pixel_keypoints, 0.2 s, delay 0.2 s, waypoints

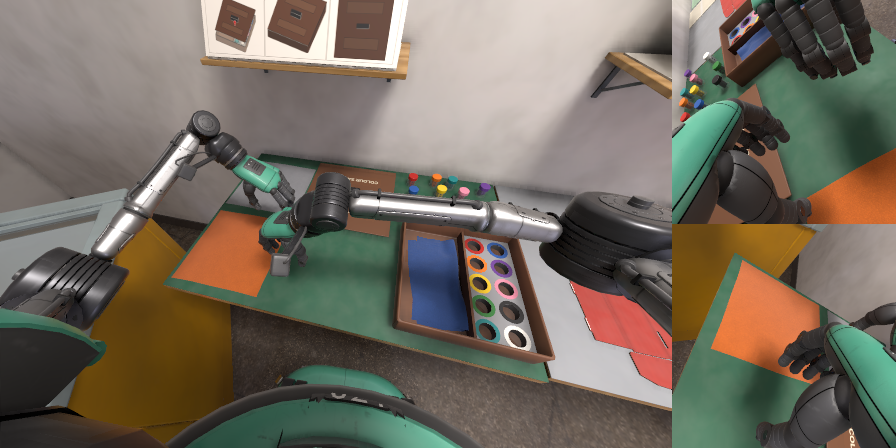R -106 66 479, 1 62 78, -89 -35 29, 60, tips 15 9 124, 21 84 126, 4 85 125, -12 85 121, -28 87 109. L -167 -40 576, 1 62 78, -97 -17 15, 60, tips 15 -10 124, 21 -84 125, 4 -84 125, -13 -85 122, -28 -87 110. Base. Head 8 46. Camera 560, -1 -62 -78

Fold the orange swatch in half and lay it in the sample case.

R438492497465555499436534496t500500500i500500500m500500500r500500500l500500500 L422419496422473496448479498t500500500i500500500m500500500r500500500l500500500 B514571588 E500500
